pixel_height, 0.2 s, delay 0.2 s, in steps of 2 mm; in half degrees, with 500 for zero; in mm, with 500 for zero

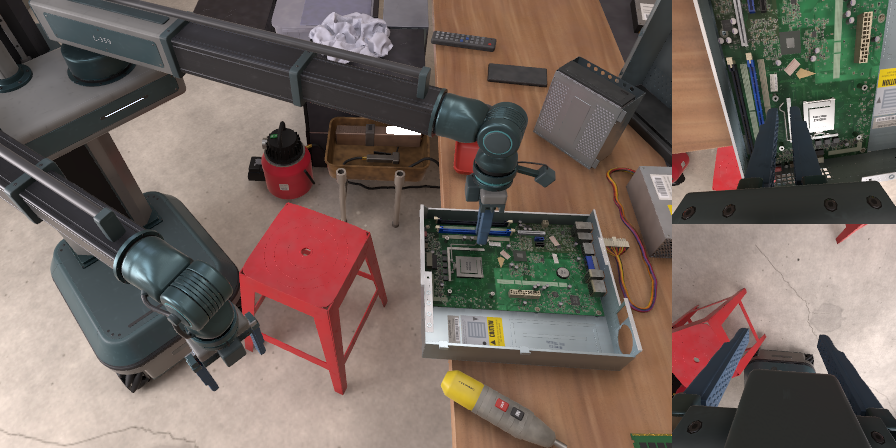R -193 773 290, 0 100 0, -77 0 -64, 80. L 239 772 534, 4 99 -11, -9 -10 -99, 13. Camera 1574, -3 81 59, 100 4 0

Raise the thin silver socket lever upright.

R236365399500500500500 L481233400
